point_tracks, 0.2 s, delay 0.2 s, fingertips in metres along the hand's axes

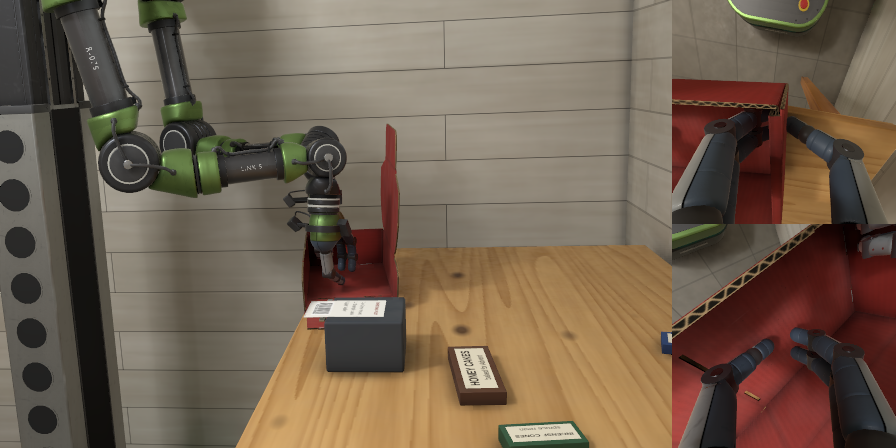R 14 91 1452, 27 73 62, 36 -68 64, 17, tips 0 -20 147, 12 15 147, -12 14 146. L -24 58 1619, 4 99 13, 6 -13 99, 3, tips 0 8 141, 12 -12 145, -12 -11 144. Base. Camera 1187, -4 -98 -19
0: (325.1, 224.5, 1.377)
1: (338.8, 276.1, 1.440)
2: (345.5, 262.4, 1.464)
3 thumb: (0.000, -0.020, 0.147)
4 index: (0.012, 0.015, 0.147)
5 middle: (-0.012, 0.014, 0.146)
10: (321.6, 195.1, 1.604)
11: (324.2, 248.7, 1.631)
12: (323.5, 250.5, 1.608)
13 thumb: (0.000, 0.008, 0.141)
14 index: (0.012, -0.012, 0.145)
15 middle: (-0.012, -0.011, 0.144)
base: (0.000, 0.000, 0.000)

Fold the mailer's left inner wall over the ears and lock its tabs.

0: (318.0, 225.2, 1.379)
1: (333.9, 275.8, 1.443)
2: (340.6, 263.5, 1.463)
3 thumb: (0.000, -0.016, 0.146)
5 middle: (-0.012, 0.014, 0.147)
10: (322.0, 195.1, 1.608)
11: (324.6, 248.7, 1.634)
12: (323.3, 250.2, 1.614)
13 thumb: (0.000, -0.012, 0.129)
14 index: (0.012, 0.008, 0.135)
15 middle: (-0.012, 0.008, 0.135)
base: (0.000, 0.000, -0.001)
